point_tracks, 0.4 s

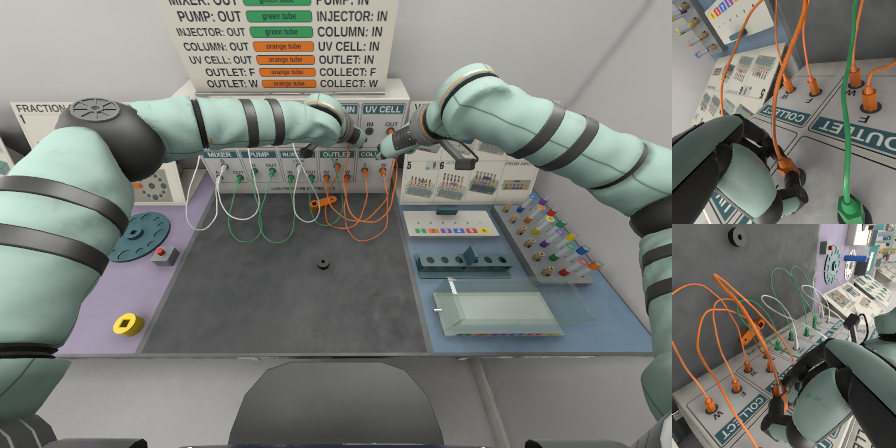R 129 -156 497, 21 -14 97, -95 19 23, 4, tips 15 27 91, 15 48 92, 6 38 53. L 33 -241 592, -12 -54 84, -90 -30 -32, 3, tips 17 -28 90, 16 -48 92, 6 -38 53. Base. Head 0 46. Camera 1391, 0 -62 -78
0: (396.1, 141.0, 0.381)
1: (398.6, 151.3, 0.494)
2: (387.8, 154.1, 0.500)
3: (0.015, 0.027, 0.091)
4: (0.015, 0.048, 0.092)
5: (0.006, 0.038, 0.053)
10: (356.7, 142.6, 0.492)
11: (343.7, 130.0, 0.588)
12: (351.3, 133.7, 0.596)
13: (0.017, -0.028, 0.090)
14: (0.016, -0.048, 0.092)
15: (0.006, -0.038, 0.053)
base: (0.000, 0.000, 0.000)
head: (0.001, 0.802)

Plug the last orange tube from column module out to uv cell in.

0: (395.4, 140.6, 0.383)
1: (397.2, 151.3, 0.497)
2: (388.1, 153.7, 0.502)
3: (0.016, 0.035, 0.087)
4: (0.016, 0.041, 0.089)
10: (356.3, 142.5, 0.494)
11: (343.9, 130.2, 0.591)
12: (350.5, 133.5, 0.598)
13: (0.019, -0.053, 0.071)
14: (0.021, -0.025, 0.073)
